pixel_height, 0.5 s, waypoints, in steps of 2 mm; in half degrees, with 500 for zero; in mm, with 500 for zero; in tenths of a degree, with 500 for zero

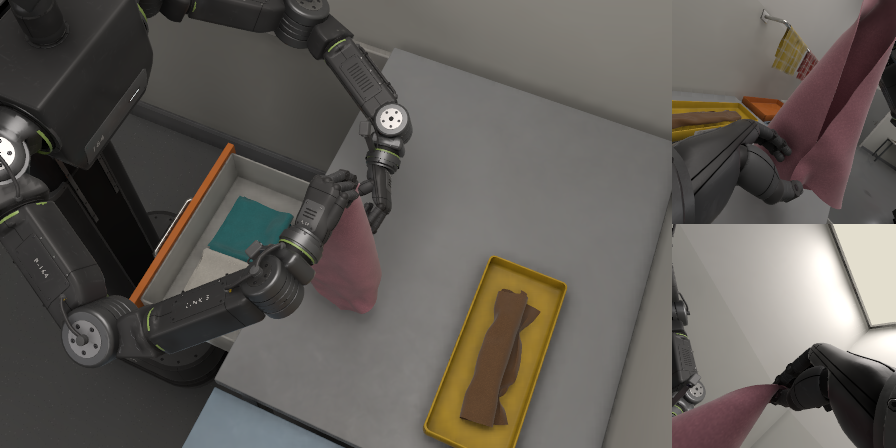R 12 913 551, 60 50 62, 9 -82 57, 0, tips 12 32 106, 20 39 105, 6 42 106, -9 36 47, -18 35 43. L 13 1141 613, -78 38 -51, -55 0 84, 33, tips 12 -17 105, 20 -62 106, 5 -62 105, -8 -34 55, -18 -33 50. Base. Camera 2172, -1 88 47, 100 1 0

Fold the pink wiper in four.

R347184629t502514495i498494498m499493497r500500500l500500500 L341224513500500500501t500500500r500500500l500500500 B500500500
